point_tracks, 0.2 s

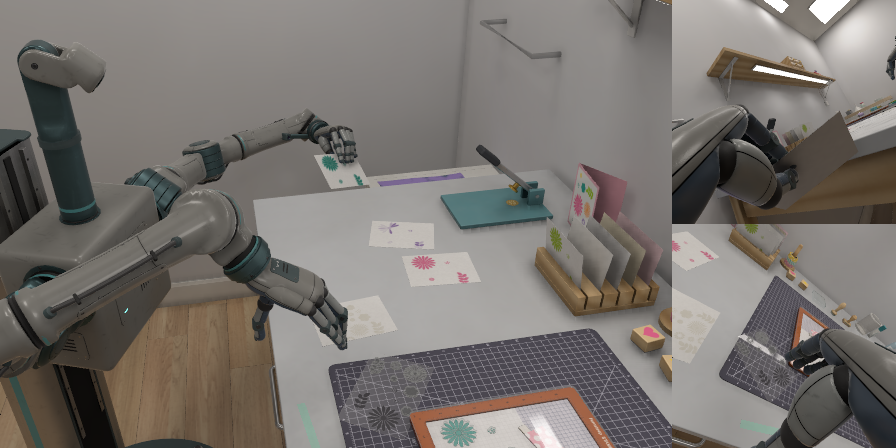R -49 151 901, 2 85 52, 100 -2 0, 93, tips 15 -10 122, 21 103 119, 4 105 123, -13 105 119, -28 101 98. L 15 -162 1637, 35 86 -36, -43 49 75, 0, tips 15 -42 121, 21 -53 121, 4 -53 122, -12 -51 120, -28 -52 107. Camera 1508, -2 -85 -52
0: (295.4, 260.1, 0.838)
1: (259.6, 331.1, 0.901)
2: (340.1, 329.4, 0.901)
3: (0.015, -0.010, 0.122)
4: (0.021, 0.103, 0.119)
5: (0.004, 0.105, 0.123)
6: (-0.013, 0.105, 0.119)
7: (-0.028, 0.101, 0.098)
10: (324.8, 121.6, 1.681)
11: (339.1, 161.8, 1.645)
12: (342.5, 157.3, 1.630)
13: (0.015, -0.042, 0.121)
14: (0.021, -0.053, 0.121)
15: (0.004, -0.053, 0.122)
16: (-0.012, -0.051, 0.120)
17: (-0.028, -0.052, 0.107)

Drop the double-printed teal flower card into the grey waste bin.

0: (295.6, 260.1, 0.838)
1: (259.7, 331.2, 0.901)
2: (340.2, 329.5, 0.901)
10: (320.0, 134.2, 1.722)
11: (334.3, 174.7, 1.695)
12: (338.6, 170.9, 1.681)
13: (0.015, -0.050, 0.118)
14: (0.020, -0.048, 0.119)
15: (0.004, -0.053, 0.121)
16: (-0.012, -0.050, 0.119)
